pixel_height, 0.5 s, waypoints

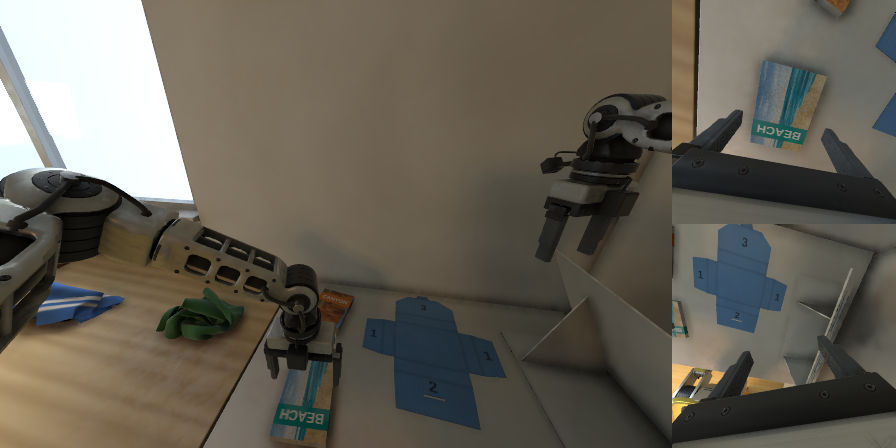R 400 210 355, -1 100 -4, 97 2 25, 90. L -60 456 299, 0 100 0, 99 0 -11, 110. Base. Camera 532, 0 41 91, 100 0 0

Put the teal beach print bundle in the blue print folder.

R519285216499449498513 L305378062499500500500 B500500500
